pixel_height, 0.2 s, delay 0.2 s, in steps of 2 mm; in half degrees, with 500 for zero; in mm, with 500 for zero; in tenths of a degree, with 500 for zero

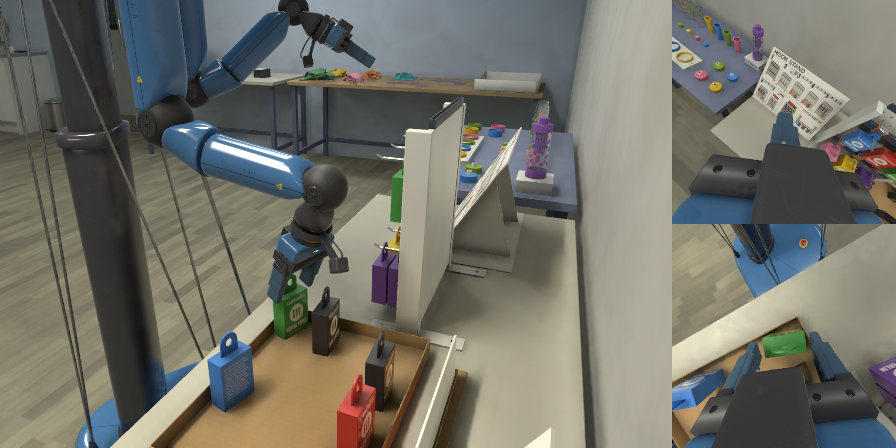R -82 458 819, -29 93 24, 65 0 76, 71. L 83 105 1351, 84 54 6, 12 -8 -99, 0. Base. Camera 1301, 0 38 93, 100 0 0

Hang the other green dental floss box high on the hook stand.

R291293412500501500500 L368060598500500500501 B500500500
